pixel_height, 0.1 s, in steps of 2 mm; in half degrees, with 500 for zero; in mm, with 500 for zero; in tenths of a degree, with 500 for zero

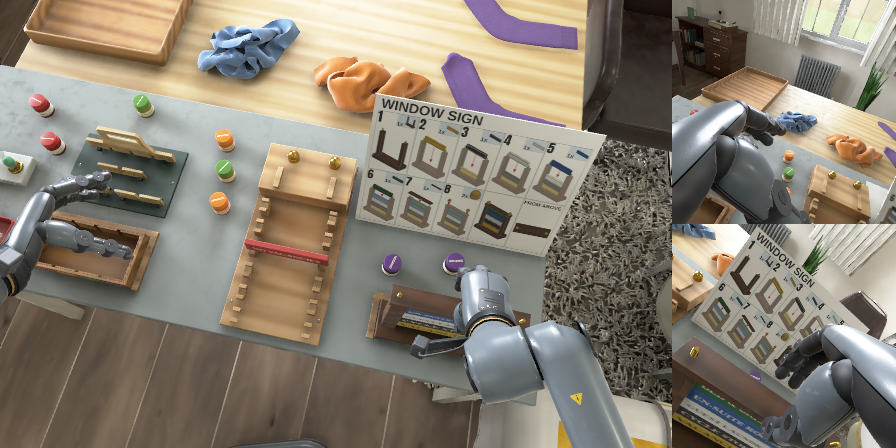R 200 771 163, 3 100 2, 24 -3 97, 42, tips 16 18 123, 26 76 125, 6 76 125, -13 40 64. L -312 636 259, 68 67 30, 42 -3 -90, 96, tips 17 13 122, 29 -106 123, 6 -107 125, -18 -107 121. Base. Camera 1858, 0 93 36, 100 0 0

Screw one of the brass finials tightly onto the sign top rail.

R466300556500500500501t500500500i500500500m500500500r500501503 L109215611 B500500500
